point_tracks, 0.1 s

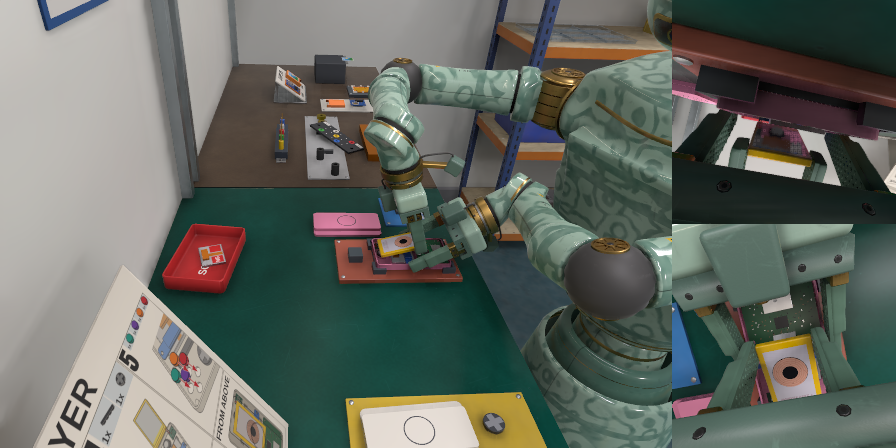R 144 23 844, 26 79 55, 7 55 -83, 49. L 137 46 859, -88 43 20, 8 55 -83, 80. Base. Camera 1338, 4 -83 -56
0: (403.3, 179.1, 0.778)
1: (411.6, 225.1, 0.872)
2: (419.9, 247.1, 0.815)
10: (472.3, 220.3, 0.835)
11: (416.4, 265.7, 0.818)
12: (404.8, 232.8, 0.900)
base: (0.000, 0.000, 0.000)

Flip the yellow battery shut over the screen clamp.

0: (403.2, 188.3, 0.788)
1: (412.3, 234.5, 0.878)
2: (419.2, 253.2, 0.830)
10: (472.4, 220.0, 0.835)
11: (415.8, 263.4, 0.822)
12: (405.4, 233.8, 0.896)
